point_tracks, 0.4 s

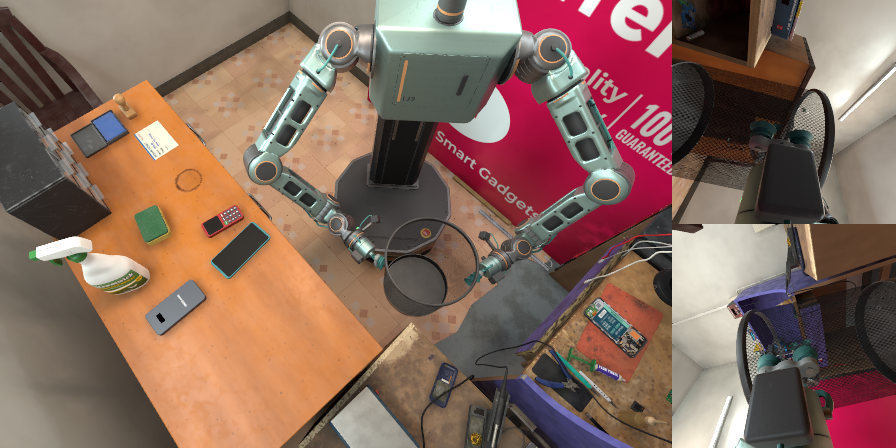R 143 127 1096, 67 66 -34, 8 39 92, 40. L 384 166 1082, -85 47 -24, 5 -38 -92, 40. Camera 1821, -1 -41 -91
0: (355.6, 238.7, 1.137)
1: (384.0, 263.3, 1.069)
2: (383.2, 269.2, 1.123)
10: (497.9, 259.7, 1.111)
11: (471.1, 277.6, 1.054)
12: (463.4, 282.6, 1.110)

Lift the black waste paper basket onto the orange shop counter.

0: (342.5, 227.9, 1.053)
1: (372.2, 253.7, 0.983)
2: (372.1, 260.7, 1.038)
10: (492.6, 249.5, 1.027)
11: (463.1, 268.1, 0.970)
12: (455.1, 274.0, 1.026)
